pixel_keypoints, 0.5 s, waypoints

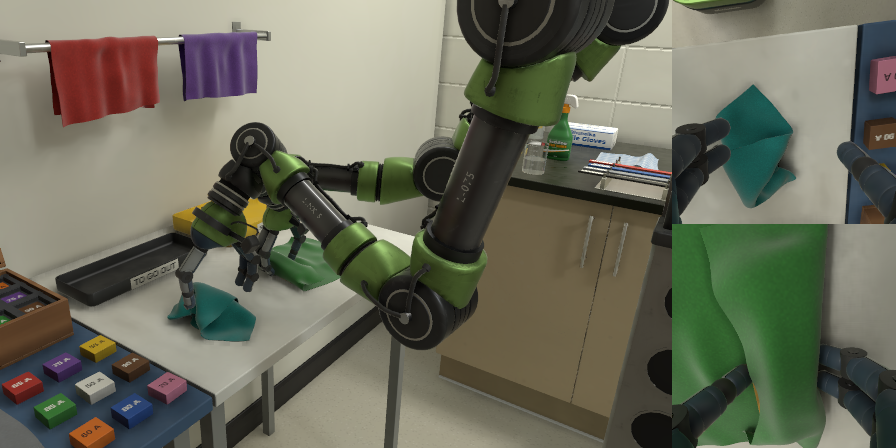R -122 83 1221, -11 90 42, -69 24 -68, 47, tips 0 -32 145, 12 32 147, -12 31 147. L -192 106 917, -10 90 42, -72 22 -65, 84, tips 0 51 146, 12 -50 147, -12 -50 147. Base. Camera 549, 2 -93 -37

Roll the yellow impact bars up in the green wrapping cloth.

R446480500455548502430563498t500495500i500503500m500504499 L382497500351612498408582502t500500500i500500500m500500500 B500500500
